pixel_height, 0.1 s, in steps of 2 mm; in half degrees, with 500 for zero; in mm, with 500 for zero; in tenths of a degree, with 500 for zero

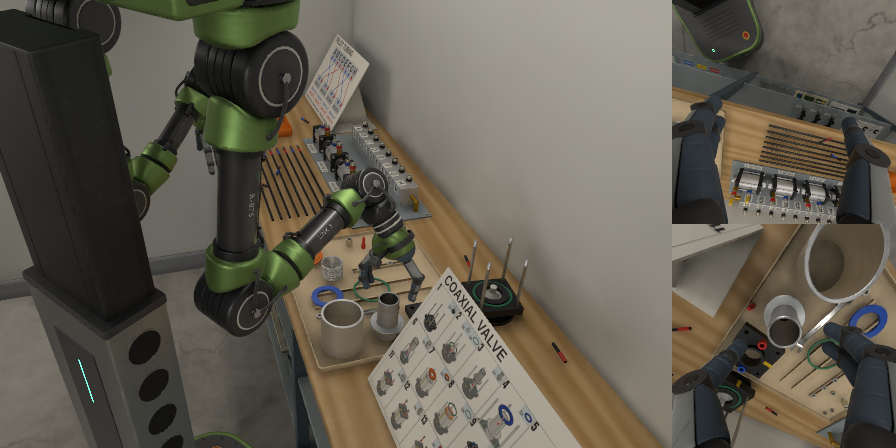R 121 780 936, 0 100 0, -88 0 48, 84, tips 0 -51 145, 12 51 147, -12 51 147. L -340 689 1368, 0 100 0, -46 0 89, 126, tips 0 75 145, 12 -74 147, -12 -74 147. Base. Camera 1780, 0 55 83, 100 -1 0

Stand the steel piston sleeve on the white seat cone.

R388292493501500500481t500510500i500488500m500488500 L206156546 B500500500
